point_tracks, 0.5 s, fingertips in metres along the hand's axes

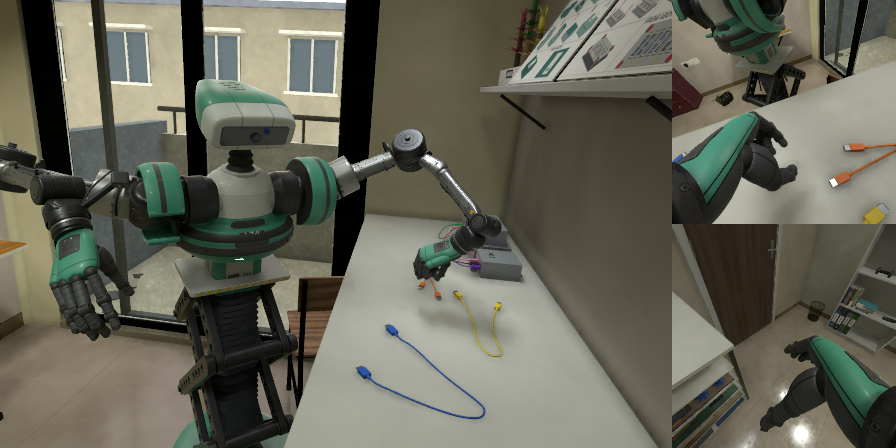R -347 132 718, 41 84 36, 20 31 -93, 96, tips 15 -12 123, 21 106 124, 4 106 125, -13 107 122, -28 104 102. L 249 140 1204, -2 79 62, 100 8 -6, 18, tips 15 -24 124, 15 -70 125, 6 -43 74, -10 -40 66, -22 -39 59. Base. Camera 568, 5 -96 -29
0: (72.2, 243.9, 0.675)
1: (127.0, 289.3, 0.772)
2: (109.1, 323.9, 0.664)
3 thumb: (0.015, -0.012, 0.123)
4 index: (0.021, 0.106, 0.124)
5 middle: (0.004, 0.106, 0.125)
6 ring: (-0.013, 0.107, 0.122)
7 little: (-0.028, 0.104, 0.102)
10: (434.7, 240.9, 1.130)
11: (434.7, 275.5, 1.203)
12: (420.5, 274.4, 1.205)
13 thumb: (0.015, -0.024, 0.124)
14 index: (0.015, -0.070, 0.125)
15 middle: (0.006, -0.043, 0.074)
16 ring: (-0.010, -0.040, 0.066)
17 little: (-0.022, -0.039, 0.059)
base: (0.000, 0.000, 0.000)

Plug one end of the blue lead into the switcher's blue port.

0: (72.1, 244.1, 0.675)
1: (127.0, 289.4, 0.772)
2: (109.2, 324.1, 0.665)
10: (429.3, 264.1, 1.040)
11: (421.4, 296.4, 1.123)
12: (407.7, 297.7, 1.112)
17 little: (-0.021, -0.039, 0.059)
